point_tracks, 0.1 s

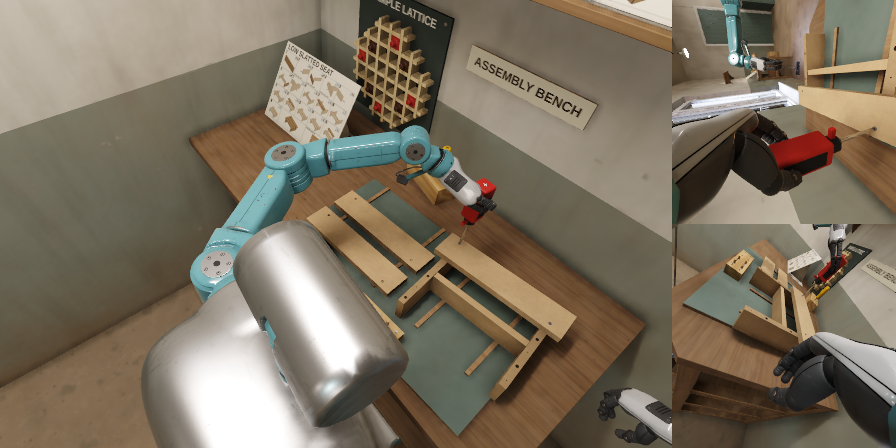R 532 381 744, 1 64 77, -28 -73 62, 17, tips 15 31 124, 24 63 126, 6 62 125. L 340 -62 930, 67 13 73, -48 -68 56, 36, tips 14 -21 124, 22 -73 126, 5 -71 125. Base. Camera 959, 0 -64 -77
0: (652.9, 404.8, 0.652)
1: (621.2, 432.9, 0.733)
2: (607.2, 412.6, 0.756)
3: (0.015, 0.031, 0.124)
4: (0.024, 0.063, 0.126)
5: (0.006, 0.062, 0.125)
10: (455.7, 187.0, 0.842)
11: (469.9, 189.7, 0.946)
12: (485.8, 204.7, 0.915)
13: (0.014, -0.021, 0.124)
14: (0.022, -0.073, 0.126)
15: (0.005, -0.071, 0.125)
base: (0.000, 0.000, 0.000)

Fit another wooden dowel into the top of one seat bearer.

0: (652.8, 404.1, 0.654)
1: (621.2, 432.4, 0.734)
2: (607.1, 412.0, 0.757)
5: (0.006, 0.063, 0.125)
10: (454.5, 190.2, 0.852)
11: (470.3, 195.7, 0.952)
12: (481.3, 206.8, 0.930)
13: (0.020, -0.057, 0.111)
14: (0.021, -0.052, 0.120)
15: (0.006, -0.053, 0.118)
base: (0.000, 0.000, 0.001)
